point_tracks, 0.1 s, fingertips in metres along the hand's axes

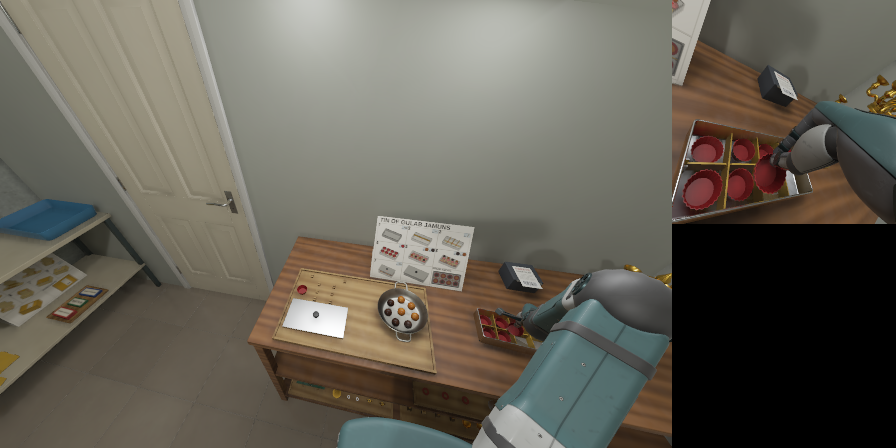R 653 355 802, 11 71 70, 76 -52 40, 0, tips 15 40 125, 17 52 126, 6 44 67. Base. Camera 890, 0 -78 -63
0: (534.3, 307.2, 0.718)
1: (516.1, 324.1, 0.798)
2: (518.5, 320.2, 0.806)
3 thumb: (0.015, 0.040, 0.125)
4 index: (0.017, 0.052, 0.126)
5 middle: (0.006, 0.044, 0.067)
base: (0.000, 0.000, 0.000)

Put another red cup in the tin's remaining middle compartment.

0: (547.2, 313.6, 0.718)
1: (528.6, 329.7, 0.798)
2: (531.3, 325.9, 0.805)
3 thumb: (0.016, 0.047, 0.123)
4 index: (0.017, 0.046, 0.124)
